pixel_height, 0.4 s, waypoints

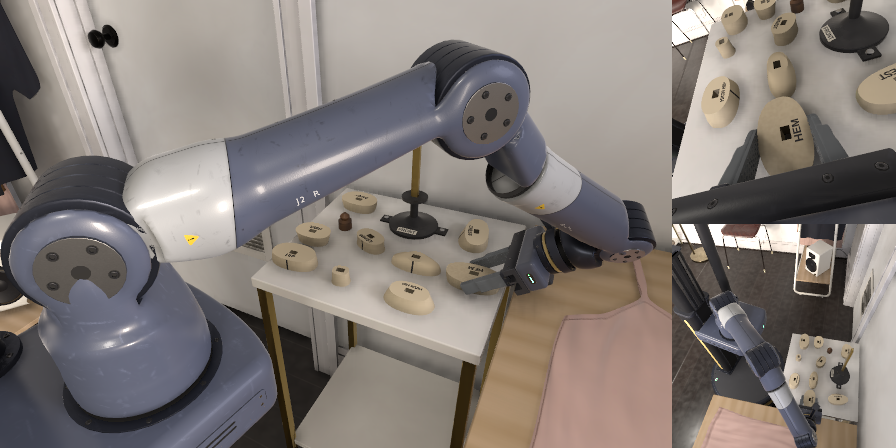R 207 487 587, -71 60 36, 45 0 89, 53. Base. Camera 507, -3 54 84, 100 5 0

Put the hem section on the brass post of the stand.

R468246078501480498496 B500500500
